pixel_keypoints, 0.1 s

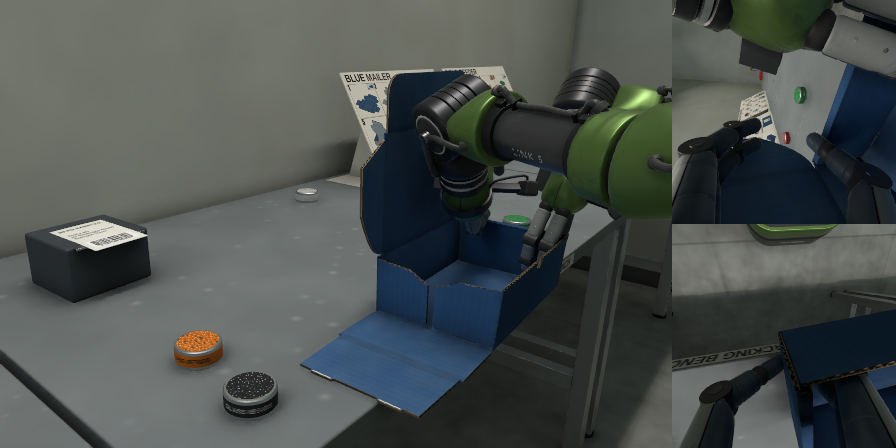R 294 59 800, -24 93 29, -63 7 -78, 7, tips 0 -9 141, 12 15 146, -12 16 146. L 223 -48 822, 44 0 90, -13 99 7, 48, tips 0 33 145, 12 -33 147, -12 -32 147. Base. Camera 317, 1 -95 -30

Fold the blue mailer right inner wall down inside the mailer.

R731442501704559497699561504t500500500i500497499m500495499 L630456502644512502654413501t500532498i500500500m500500499 B500500500
